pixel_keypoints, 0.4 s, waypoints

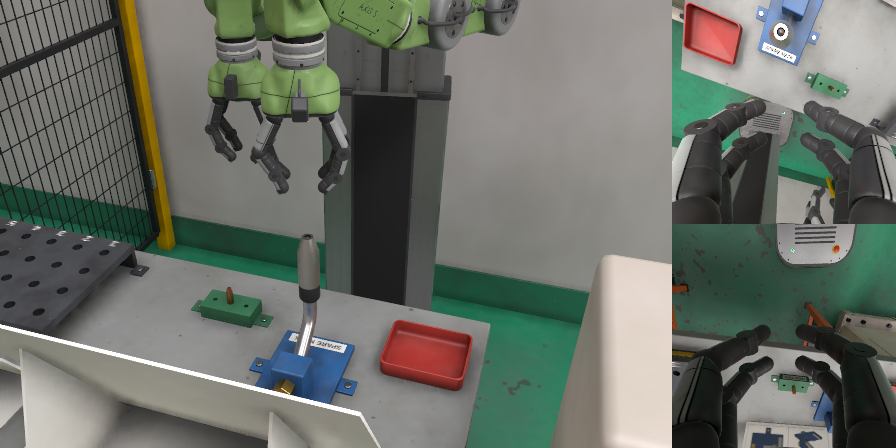R -144 -121 1037, 1 84 54, 99 8 -14, 23, tips 18 -20 147, 18 19 147, -18 19 147, -18 -19 147. L -41 -61 823, 1 84 54, -100 2 -1, 35, tips 18 26 146, 18 -25 147, -18 -25 147, -18 26 147. Base. Camera 627, -1 -84 -54

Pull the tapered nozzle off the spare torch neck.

R406279497398385498427388498t500500500i500500500m500500500r500500500 L468295497451430497491429498t500500500i500500500m500500500r500500500 B546565439
